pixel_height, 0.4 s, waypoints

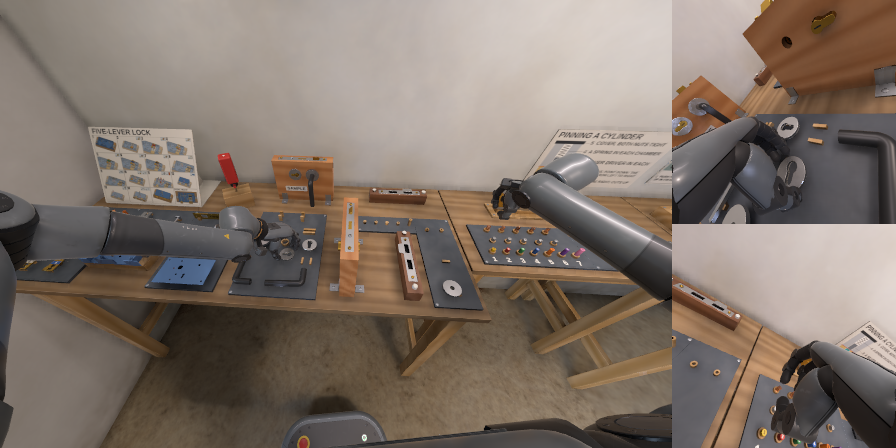R 483 448 495, 0 100 0, 32 0 95, 8, tips 18 29 108, 25 63 109, 6 44 75, -13 40 66. L -165 589 458, 0 100 -1, -69 0 -73, 47, tips 17 -15 123, 26 -79 125, 6 -79 125, -13 -40 66. Base. Camera 612, 0 71 70, 100 0 0

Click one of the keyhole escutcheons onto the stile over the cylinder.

R497211163500500500501t500500500i500500500m500500500r500500499 L285250022500500500488t500494500i500507500m500507500r500500500 B500500500
